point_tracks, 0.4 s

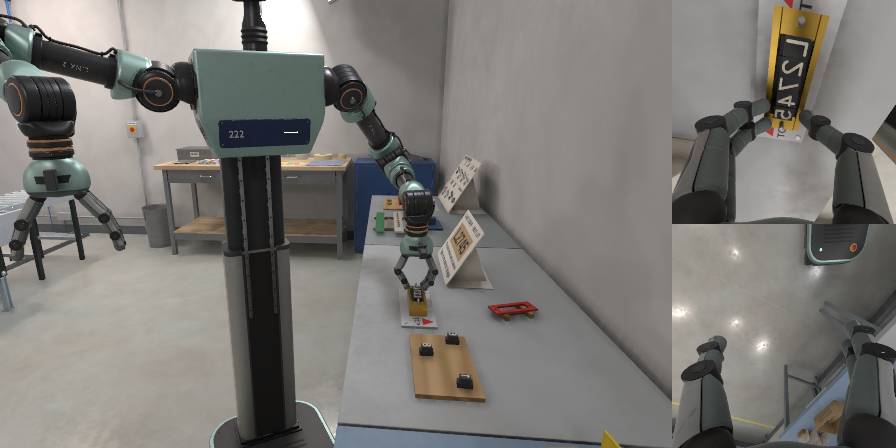R -445 37 688, 1 96 27, 92 -11 37, 126, tips 0 -75 146, 12 74 147, -12 74 147. L 225 168 1156, 4 96 28, -100 4 1, 31, tips 0 25 145, 12 -23 146, -12 -21 146. Base. Camera 534, -1 -96 -27
0: (55.4, 173.7, 0.655)
1: (16.7, 251.1, 0.661)
2: (118.1, 239.4, 0.715)
3: (0.000, -0.075, 0.146)
4: (0.012, 0.074, 0.147)
5: (-0.012, 0.074, 0.147)
10: (415.5, 242.5, 1.123)
11: (406.0, 283.1, 1.157)
12: (423.9, 282.5, 1.156)
13: (0.000, 0.025, 0.145)
14: (0.012, -0.023, 0.146)
15: (-0.012, -0.021, 0.146)
base: (0.000, 0.000, 0.000)

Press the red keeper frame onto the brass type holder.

0: (55.4, 173.6, 0.656)
1: (16.7, 251.0, 0.661)
2: (118.1, 239.4, 0.715)
10: (416.5, 235.8, 1.117)
11: (406.0, 276.9, 1.151)
12: (425.8, 276.2, 1.150)
13: (0.000, 0.028, 0.145)
14: (0.012, -0.027, 0.146)
15: (-0.012, -0.027, 0.146)
